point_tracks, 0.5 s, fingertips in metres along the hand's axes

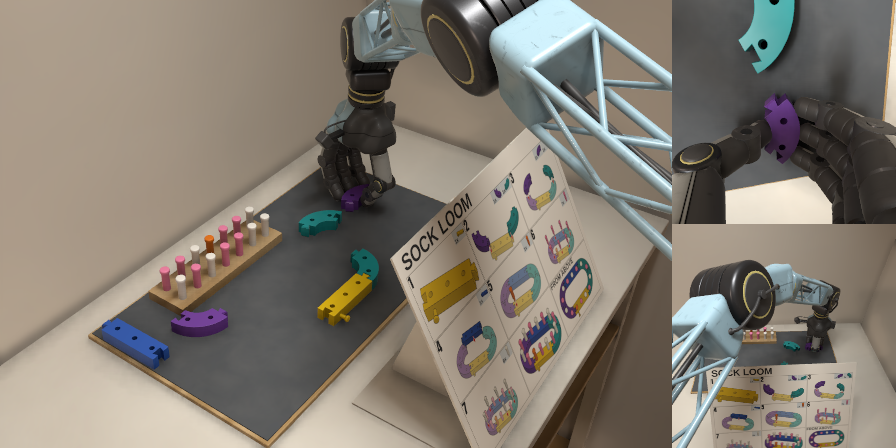R 40 -61 1417, -5 78 62, -65 -50 58, 25, tips 0 -23 175, 30 19 177, 0 25 179, -30 18 177. Base. Camera 823, 2 -81 -59
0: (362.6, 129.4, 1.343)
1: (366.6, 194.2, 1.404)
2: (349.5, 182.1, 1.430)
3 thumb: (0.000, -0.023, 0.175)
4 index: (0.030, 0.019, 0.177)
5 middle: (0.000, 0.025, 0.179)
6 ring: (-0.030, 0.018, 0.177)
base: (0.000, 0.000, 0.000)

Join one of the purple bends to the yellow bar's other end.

0: (359.1, 121.4, 1.290)
1: (361.3, 186.1, 1.358)
2: (346.0, 180.1, 1.369)
3 thumb: (0.000, -0.011, 0.171)
4 index: (0.030, 0.014, 0.176)
5 middle: (0.000, 0.012, 0.175)
6 ring: (-0.030, 0.013, 0.176)
